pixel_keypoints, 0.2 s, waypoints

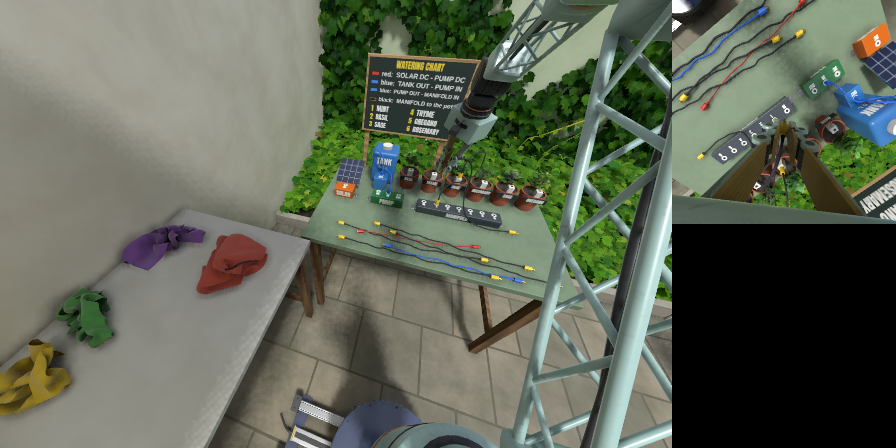R 445 -232 913, 2 52 85, -46 -75 47, 14. Base. Camera 782, 0 -69 -73

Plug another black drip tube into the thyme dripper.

R616371538610407538606403531 B500500500
